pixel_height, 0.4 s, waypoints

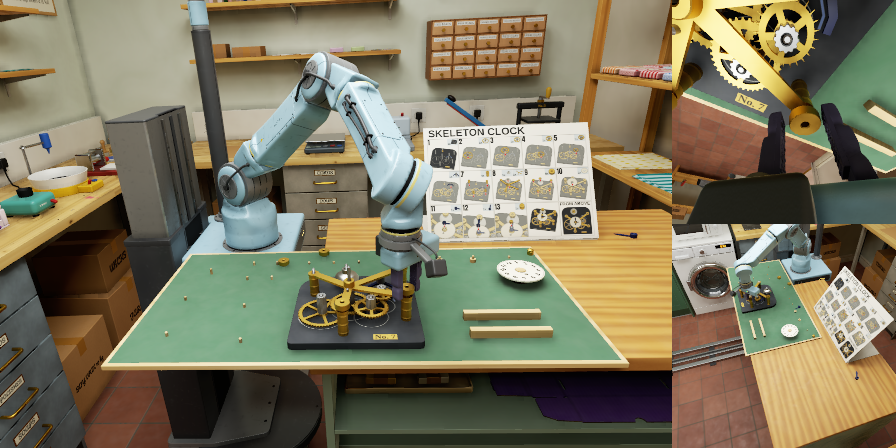R 90 393 649, 0 100 0, 77 0 64, 32. Base. Camera 482, -2 38 93, 100 5 0

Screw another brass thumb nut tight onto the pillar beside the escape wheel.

R407291090501394500500 B500500500
